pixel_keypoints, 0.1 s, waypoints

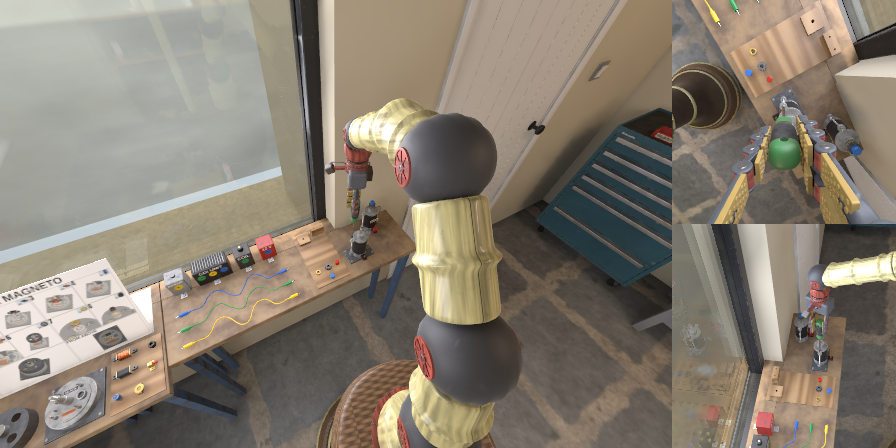R 61 -56 903, 0 65 76, -4 -76 65, 31. Camera 952, 0 -65 -76

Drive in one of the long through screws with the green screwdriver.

R519433498521478507513470490
